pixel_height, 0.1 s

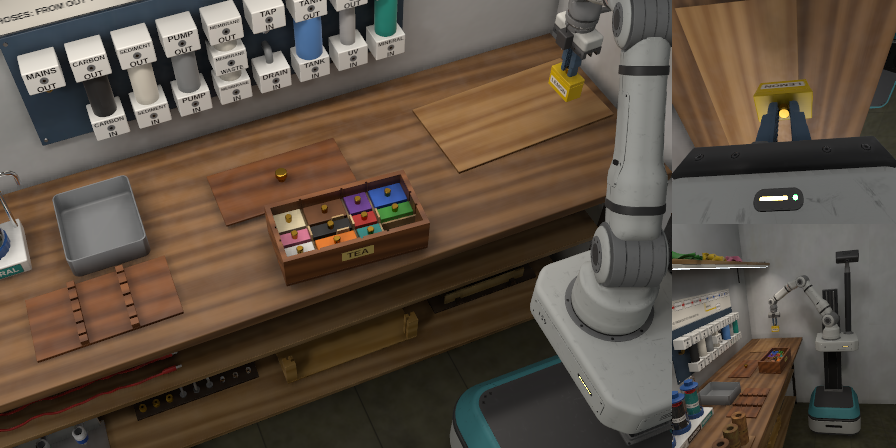R 485 1281 1457, 0 100 0, 42 0 -91, 14. Base. Camera 1463, -2 78 62, 100 3 0

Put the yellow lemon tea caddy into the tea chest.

R551077192499481499493 B500500500
